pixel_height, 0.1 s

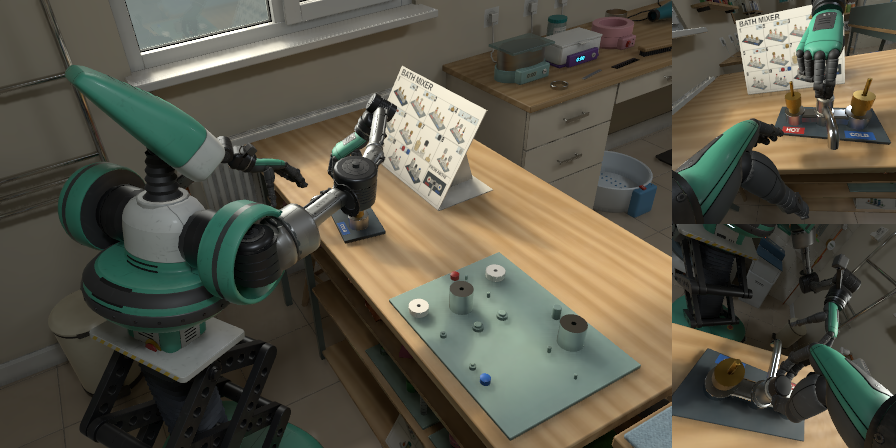R -45 816 1346, 0 100 -1, -100 0 -8, 23, tips 15 28 124, 23 67 125, 6 66 125, -10 40 63, -21 39 57. L -218 854 1363, 36 89 -29, -70 5 -72, 96, tips 15 12 123, 21 -106 124, 4 -106 125, -13 -107 122, -28 -104 102. Base. Camera 927, -6 58 81, 100 10 0

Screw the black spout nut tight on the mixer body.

R347179111500511500485t502518495i499490497m500491497r500500498l501500499 L288192073 B500500500
